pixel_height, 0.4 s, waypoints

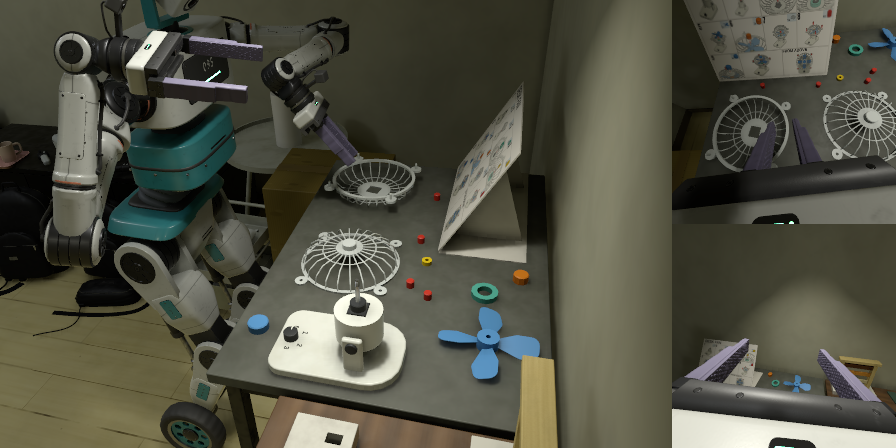R -153 272 863, 99 15 -5, -7 14 -99, 128. L -3 617 1255, 60 79 -10, -17 0 -99, 32. Base. Camera 773, -3 54 84, 100 6 0

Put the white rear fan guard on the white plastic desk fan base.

R247071501 L349168121499500501500
